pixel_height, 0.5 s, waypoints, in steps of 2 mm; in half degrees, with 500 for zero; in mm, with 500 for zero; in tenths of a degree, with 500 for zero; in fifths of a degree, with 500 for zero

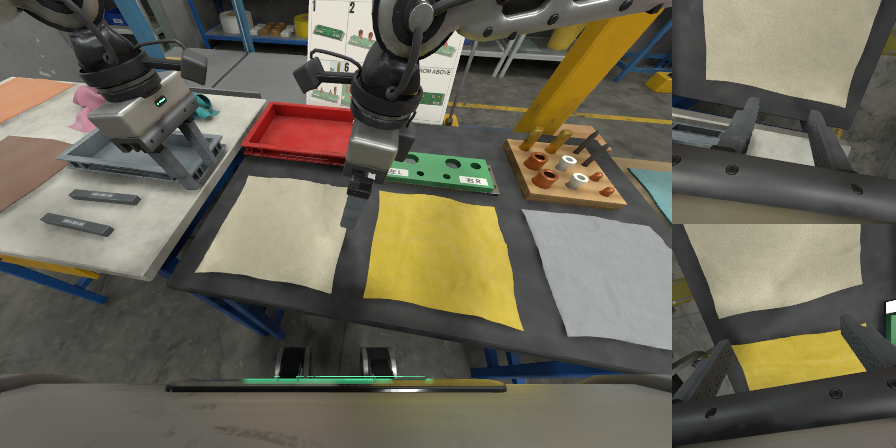R 28 247 238, -14 99 3, 18 0 98, 110. L -222 246 281, 14 99 -2, -17 0 -98, 50. Base. Head 0 55. Camera 1204, 0 82 57, 100 0 0

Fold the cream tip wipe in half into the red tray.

R353188478500500500500 L197169479500500500500 B504500492
